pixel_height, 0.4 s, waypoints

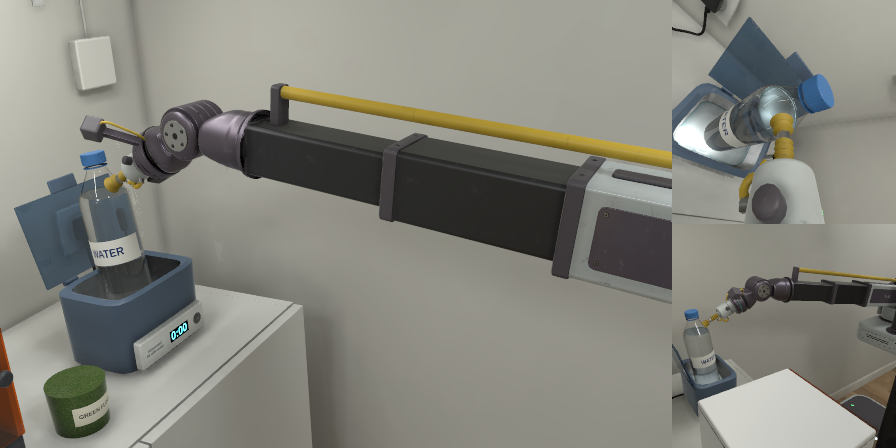R -333 268 941, -76 47 45, -15 -80 58, 0. Camera 529, -1 34 94, 100 4 0

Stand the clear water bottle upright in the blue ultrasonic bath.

R126187257500500499500
